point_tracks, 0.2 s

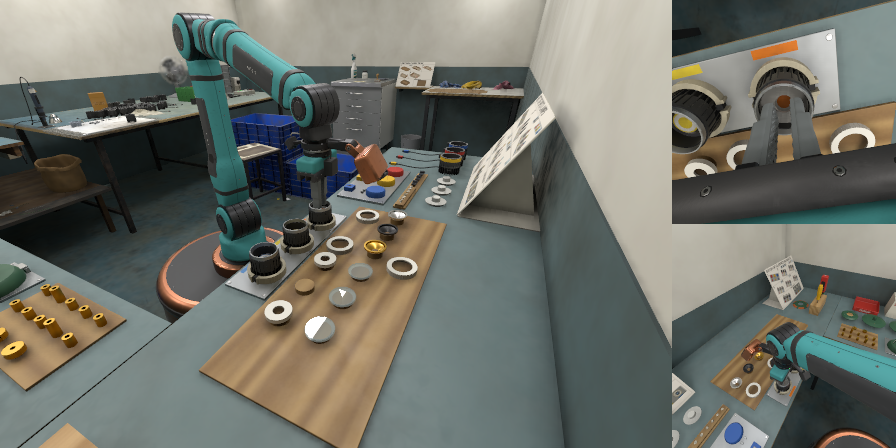R -40 -55 767, 2 87 49, 45 -45 77, 14. Camera 391, -2 -87 -49
0: (316.3, 153.0, 0.708)
1: (315.3, 203.5, 0.754)
2: (322.0, 198.1, 0.780)

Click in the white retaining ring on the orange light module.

0: (316.5, 159.6, 0.715)
1: (315.5, 209.1, 0.761)
2: (322.1, 203.6, 0.787)
